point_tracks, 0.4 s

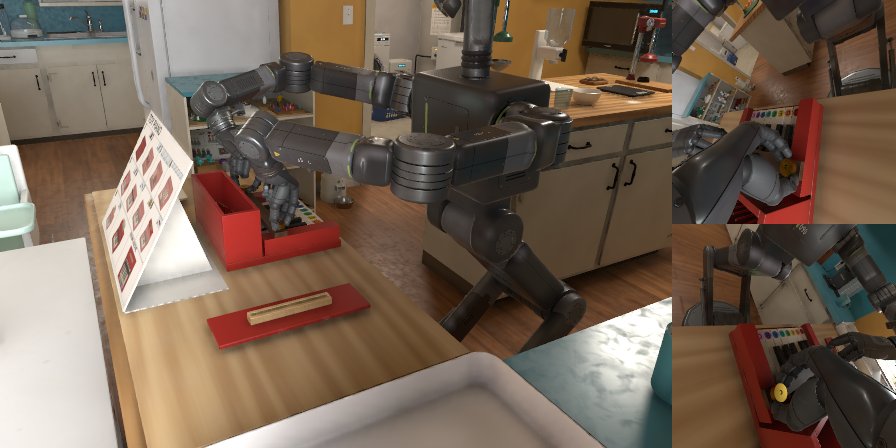R -223 -95 1301, -9 95 31, 89 21 -40, 27, tips 13 24 124, 23 66 125, 7 66 124, -9 40 59, -22 41 53. L -118 -6 1109, -17 91 38, -36 30 -88, 25, tips 17 -27 124, 24 -66 124, 6 -68 124, -10 -41 58, -22 -41 52. Base. Camera 1416, 1 -91 -42
0: (246.1, 135.6, 1.264)
1: (236.6, 182.6, 1.310)
2: (252.1, 186.1, 1.292)
3: (0.013, 0.024, 0.124)
4: (0.023, 0.066, 0.125)
5: (0.007, 0.066, 0.124)
6: (-0.009, 0.040, 0.059)
7: (-0.022, 0.041, 0.053)
10: (286.3, 165.6, 1.064)
11: (273.6, 223.3, 1.089)
12: (283.4, 217.0, 1.129)
13: (0.017, -0.027, 0.124)
14: (0.024, -0.066, 0.124)
15: (0.006, -0.068, 0.124)
16: (-0.010, -0.041, 0.058)
17: (-0.022, -0.041, 0.052)
base: (0.000, 0.000, 0.000)

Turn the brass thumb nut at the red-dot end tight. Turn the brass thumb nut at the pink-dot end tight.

0: (243.7, 135.0, 1.267)
1: (233.8, 184.4, 1.291)
2: (254.5, 183.7, 1.309)
3: (0.015, 0.023, 0.125)
4: (0.023, 0.069, 0.126)
5: (0.007, 0.070, 0.125)
6: (-0.010, 0.040, 0.064)
7: (-0.021, 0.038, 0.056)
10: (282.5, 163.8, 1.074)
11: (282.5, 223.8, 1.087)
12: (274.5, 216.6, 1.131)
13: (0.015, -0.024, 0.125)
14: (0.024, -0.069, 0.125)
15: (0.006, -0.070, 0.125)
16: (-0.010, -0.040, 0.064)
17: (-0.020, -0.038, 0.058)
